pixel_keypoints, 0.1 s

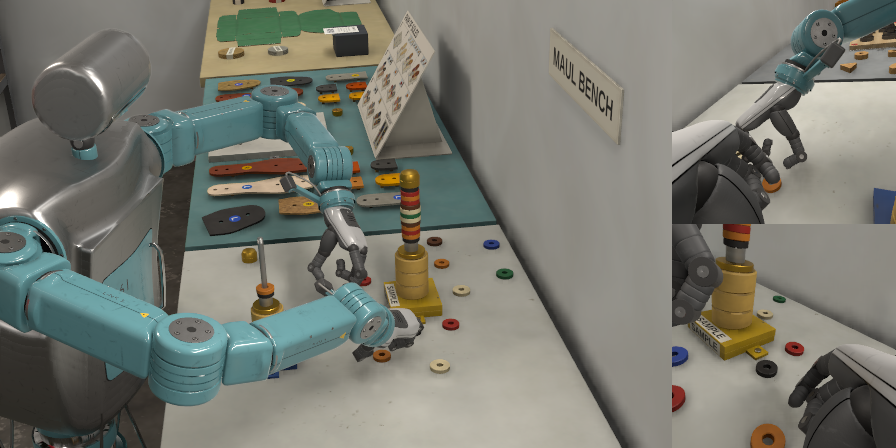R 79 207 1608, -18 60 78, 88 -26 40, 29, tips 16 16 107, 16 78 108, 6 43 74. L -8 107 1652, -31 95 6, -70 -26 67, 31, tips 15 -15 108, 16 -78 109, 7 -44 75. Base. Camera 902, -5 -90 -43

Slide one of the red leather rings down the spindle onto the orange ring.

R563628500533693499560678501t500499500i500500500m500500500 L528516515498609513518621516t500499500i500500500m500500500
